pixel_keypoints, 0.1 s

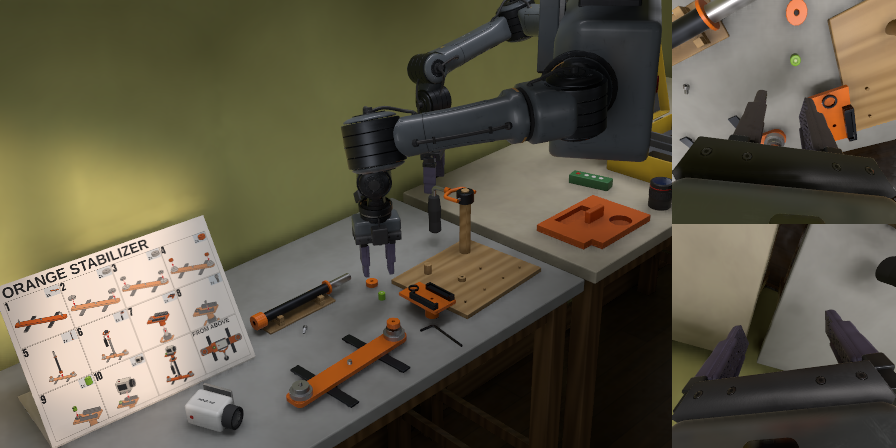R 247 -110 2252, 6 89 46, -30 45 -84, 94. L 89 92 1887, 6 89 45, 99 -12 10, 41. Base. Camera 1049, -6 -89 -46

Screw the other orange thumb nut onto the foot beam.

R596367500 L534477524548545528525559518 B500500500
